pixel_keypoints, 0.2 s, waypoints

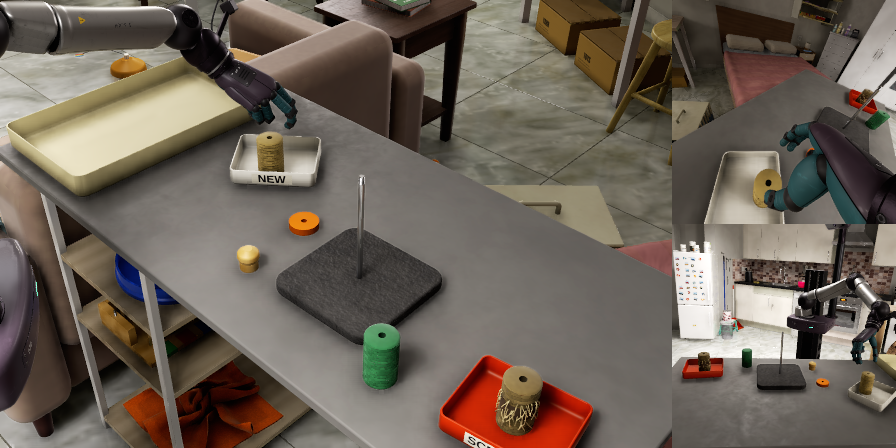R -122 -206 1498, 19 53 82, 87 29 -39, 67, tips 15 6 125, 24 87 125, 7 88 125, -10 40 66, -21 39 59. Base. Camera 889, 0 -80 -60

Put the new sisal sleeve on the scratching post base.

R416290519412344518451360520t500500500i500500500m500500500r500500500l500500499 B500500500
